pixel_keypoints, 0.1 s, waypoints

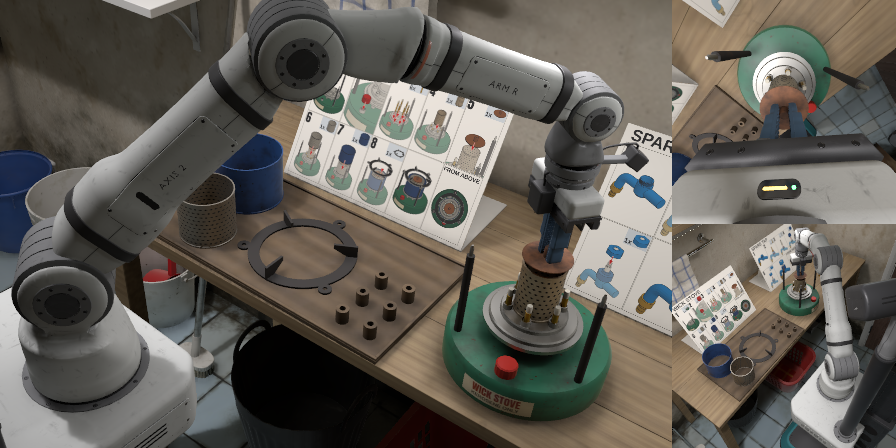R 300 36 1080, -3 80 60, 25 59 -77, 13. Base. Camera 884, 4 -80 -60

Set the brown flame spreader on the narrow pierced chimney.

R728441507708540502714552511 B500500500
